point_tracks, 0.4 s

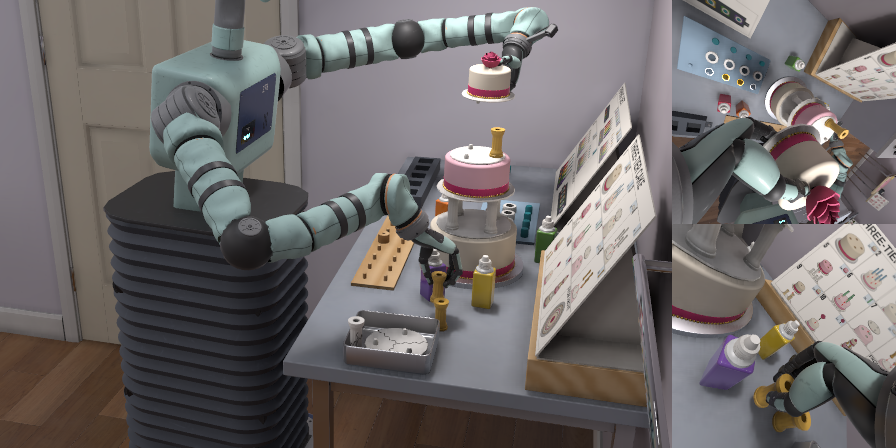R 196 106 1666, 1 92 39, 100 2 -7, 13, tips 13 25 104, 17 50 105, 3 52 105. L 351 -316 1904, -57 27 -78, 3 -94 -35, 54, tips 13 -8 104, 17 -75 107, 3 -75 105. Base. Camera 813, 0 -92 -39
0: (440.5, 220.5, 1.619)
1: (429.2, 278.6, 1.667)
2: (446.9, 279.1, 1.665)
3: (0.013, 0.025, 0.104)
4: (0.017, 0.050, 0.105)
5: (0.003, 0.052, 0.105)
10: (519.2, 69.7, 1.997)
11: (498.4, 60.0, 1.891)
12: (495.3, 94.1, 1.916)
13: (0.013, -0.008, 0.104)
14: (0.017, -0.075, 0.107)
15: (0.003, -0.075, 0.105)
base: (0.000, 0.000, 0.000)

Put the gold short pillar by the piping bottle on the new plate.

0: (445.4, 172.9, 1.599)
1: (437.2, 233.3, 1.645)
2: (447.9, 233.4, 1.645)
3: (0.013, 0.034, 0.102)
4: (0.017, 0.044, 0.103)
5: (0.003, 0.048, 0.104)
10: (519.0, 69.6, 1.997)
11: (497.9, 63.0, 1.893)
12: (495.3, 90.5, 1.913)
13: (0.014, -0.035, 0.099)
14: (0.017, -0.060, 0.107)
15: (0.003, -0.060, 0.102)
